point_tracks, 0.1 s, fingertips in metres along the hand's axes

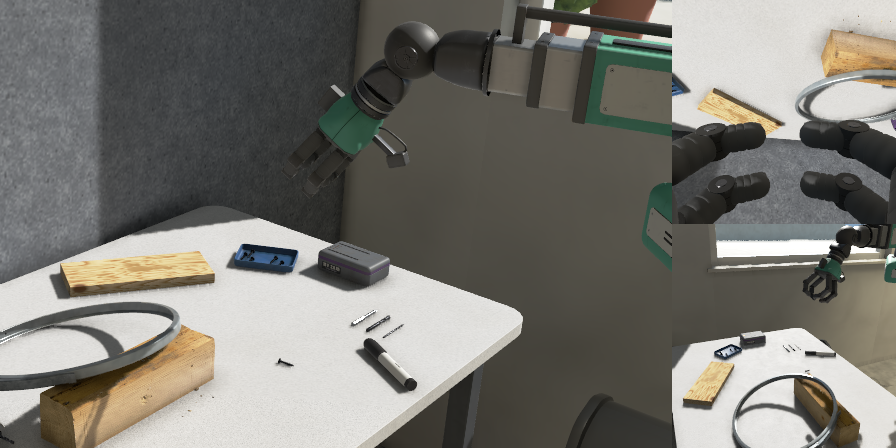R -43 -59 1542, -57 65 50, -39 32 -86, 20, tips 18 -18 131, 18 17 131, -18 18 131, -18 -17 131. Camera 1571, 8 -92 -38
0: (354.0, 119.1, 1.482)
1: (309.3, 175.7, 1.559)
2: (297.4, 184.0, 1.525)
3 thumb: (0.018, -0.018, 0.131)
4 index: (0.018, 0.017, 0.131)
5 middle: (-0.018, 0.018, 0.131)
6 ring: (-0.018, -0.017, 0.131)

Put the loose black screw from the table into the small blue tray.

0: (351.3, 139.7, 1.493)
1: (307.7, 195.4, 1.571)
2: (295.6, 204.2, 1.536)
3 thumb: (0.018, -0.018, 0.130)
4 index: (0.018, 0.017, 0.130)
6 ring: (-0.018, -0.017, 0.130)
